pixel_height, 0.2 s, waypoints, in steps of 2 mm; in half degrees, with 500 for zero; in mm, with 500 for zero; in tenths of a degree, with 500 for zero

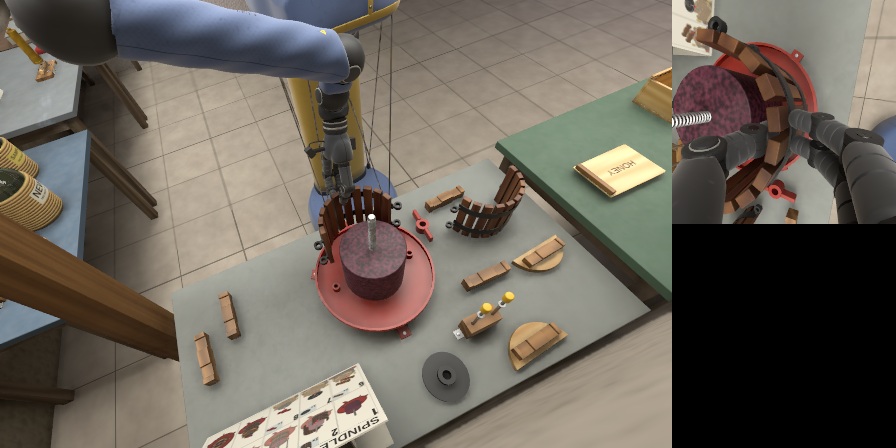R -63 663 546, -3 92 -38, -43 33 84, 9, tips 0 -16 176, 15 14 177, -15 17 178. Base. Camera 1631, -9 82 56, 99 11 0

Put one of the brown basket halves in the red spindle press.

R348200473499509500491t500520490i500485494m500483493 B500500500
